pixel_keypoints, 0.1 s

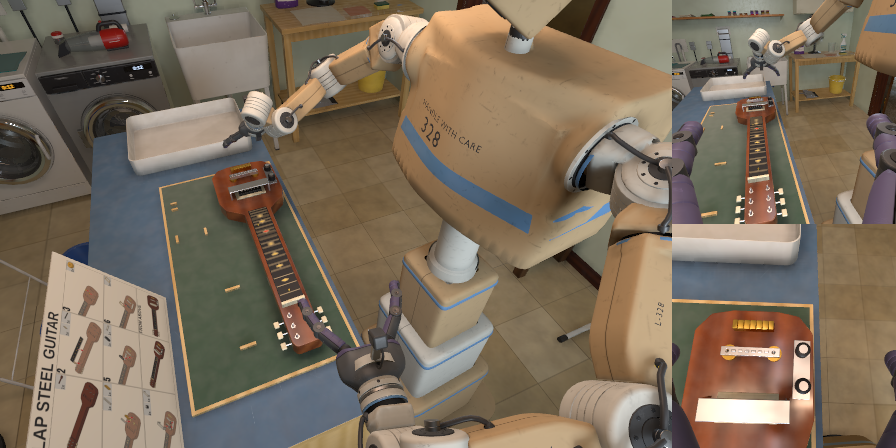R -257 -265 1213, -24 12 96, 92 -27 26, 126, tips 0 -87 138, 0 86 139. L 22 115 610, -22 -64 73, 97 -17 15, 126, tips 0 75 146, 0 -74 147. Base. Camera 888, -1 -70 -71

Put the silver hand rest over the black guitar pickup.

done
